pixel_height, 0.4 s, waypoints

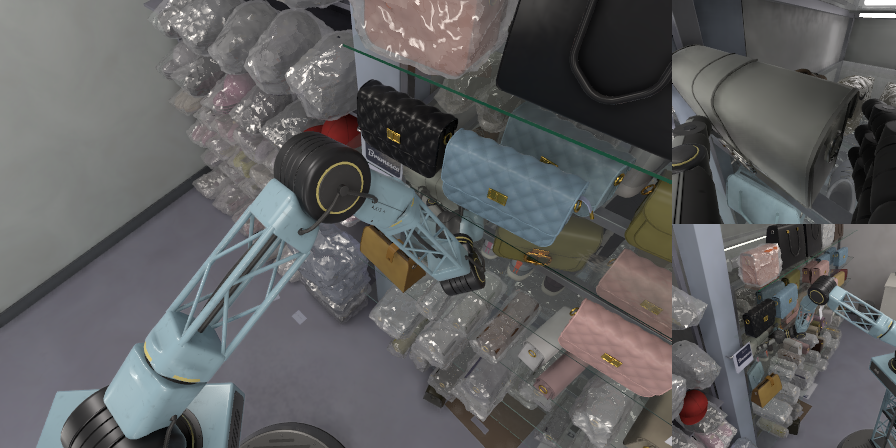R 219 888 736, 15 16 97, 99 0 -16, 152, tips 0 -92 176, 30 91 178, 0 90 178, -30 90 178. Camera 1241, -10 80 60, 99 12 0

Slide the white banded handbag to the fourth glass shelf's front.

R459187354500504500500t500500499i500500500m500501500r500500500
